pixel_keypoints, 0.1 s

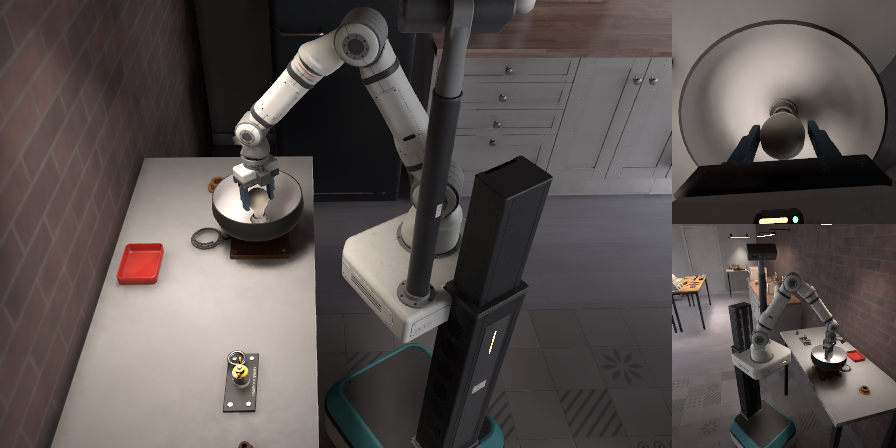R -207 -64 1639, -2 75 66, 77 -41 49, 66. Base. Camera 1191, 2 -75 -67

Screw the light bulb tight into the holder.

R419408500413473499430453501 B500500500
